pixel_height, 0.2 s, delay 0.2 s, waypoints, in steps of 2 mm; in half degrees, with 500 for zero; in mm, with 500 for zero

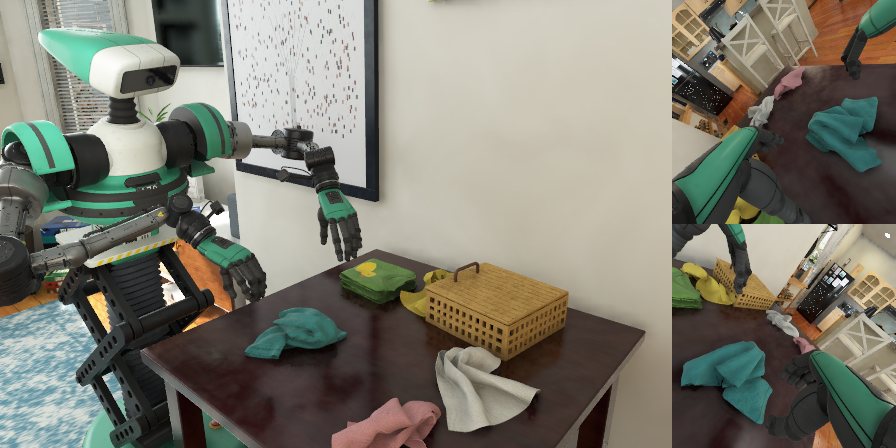R -203 482 1001, 17 98 -6, 90 -18 -40, 53, tips 15 12 124, 21 80 126, 4 81 125, -12 81 122, -27 85 109. L -20 449 1164, 0 100 0, -39 0 92, 96, tips 15 12 123, 21 -106 124, 4 -106 125, -13 -107 122, -28 -104 102. Camera 1352, -1 32 95, 100 3 0

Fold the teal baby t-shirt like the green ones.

R247292432497494491486t500509500i500495500m500495500r500495500l500489500 L332247452
